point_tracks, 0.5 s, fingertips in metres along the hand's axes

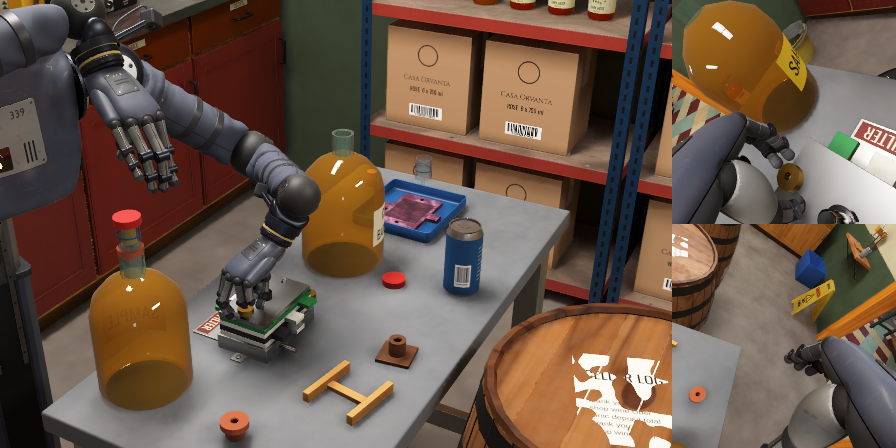R -261 -79 1267, 0 88 47, 68 35 -64, 96, tips 15 -12 123, 21 106 124, 4 106 125, -13 107 122, -28 104 102. L -157 145 1622, 0 88 48, 83 -26 48, 36, tips 14 -21 124, 24 -72 126, 6 -72 125, -10 -40 63, -21 -39 59. Camera 987, 0 -88 -47
0: (135.1, 81.3, 1.210)
1: (121.4, 152.5, 1.304)
2: (168.1, 178.5, 1.229)
3 thumb: (0.015, -0.012, 0.123)
4 index: (0.021, 0.106, 0.124)
5 middle: (0.004, 0.106, 0.125)
6 ring: (-0.013, 0.107, 0.122)
7 little: (-0.028, 0.104, 0.102)
10: (241.9, 246.5, 1.565)
11: (259.3, 301.1, 1.636)
12: (231.0, 311.0, 1.609)
13 thumb: (0.014, -0.021, 0.124)
14 index: (0.024, -0.072, 0.126)
15 middle: (0.006, -0.072, 0.125)
16 ring: (-0.010, -0.040, 0.063)
17 little: (-0.021, -0.039, 0.059)

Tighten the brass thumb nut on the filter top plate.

0: (134.8, 80.8, 1.211)
1: (121.2, 152.0, 1.305)
2: (167.9, 177.9, 1.230)
10: (241.2, 246.4, 1.566)
11: (245.5, 297.3, 1.648)
12: (243.9, 315.0, 1.598)
13 thumb: (0.015, -0.021, 0.124)
14 index: (0.024, -0.073, 0.125)
16 ring: (-0.010, -0.040, 0.066)
17 little: (-0.021, -0.039, 0.060)
